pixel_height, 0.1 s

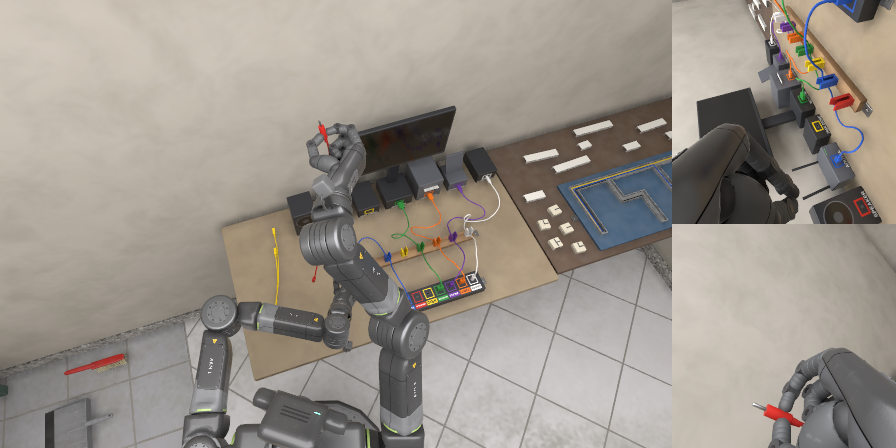R -46 621 530, -52 8 85, 86 -1 52, 0, tips 18 34 107, 20 54 107, 7 45 63, -10 43 56, -22 42 50. L -36 1255 498, -46 50 74, -86 -3 -51, 0, tips 13 -38 123, 19 -48 125, 6 -44 68, -10 -41 61, -21 -40 55. Base. Camera 1461, -3 88 48, 100 4 0

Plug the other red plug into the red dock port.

R328130840500500501499t501506498i500493495m500500500r500500500l501500500 L340278205500500500500t501496499i500498500m500500500r500500500l500500500 B511463523
